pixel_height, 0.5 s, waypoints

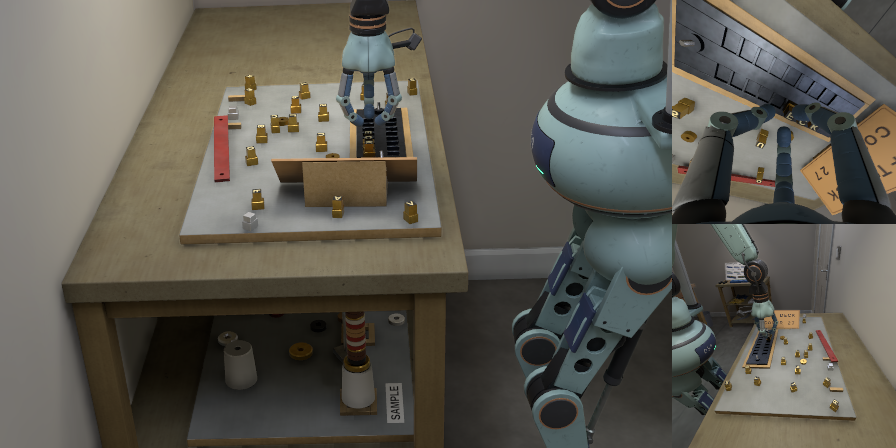R 29 644 1525, -1 100 -1, -3 -1 -100, 24, tips 0 -20 147, 17 10 146, -17 10 146. Base. Camera 722, -2 49 87, 100 4 0

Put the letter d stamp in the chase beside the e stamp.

R382089079501494500504t500498500i502501500m498501500 B500500500
